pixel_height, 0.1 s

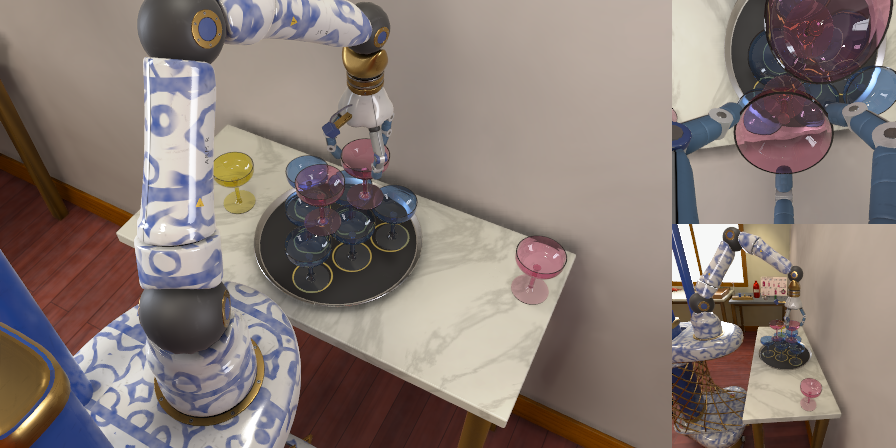R 28 776 844, 1 100 0, -35 1 94, 80, tips 0 -49 146, 42 24 146, -41 23 146. Base. Camera 1011, -2 75 66, 100 3 0

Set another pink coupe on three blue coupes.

R364157226500500500485t500512498i485491497m514492497 B500500500
